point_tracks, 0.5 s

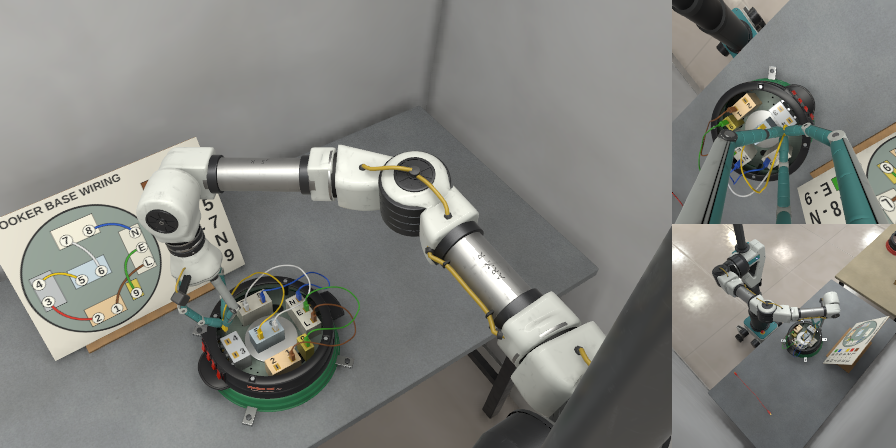R -202 171 1128, 15 69 71, -80 -34 49, 2, tips 0 -7 199, 7 3 199, -7 3 199. Base. Camera 1127, 1 -64 -77
0: (202.3, 276.4, 1.042)
1: (226.6, 321.1, 1.122)
2: (217.8, 315.9, 1.133)
3: (0.000, -0.007, 0.199)
4: (0.007, 0.003, 0.199)
5: (-0.007, 0.003, 0.199)
base: (0.000, 0.000, 0.000)

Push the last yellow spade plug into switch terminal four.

0: (203.6, 281.6, 1.054)
1: (227.0, 325.3, 1.134)
2: (219.1, 320.7, 1.144)
3: (0.000, -0.004, 0.198)
4: (0.001, 0.001, 0.197)
5: (-0.001, 0.000, 0.197)
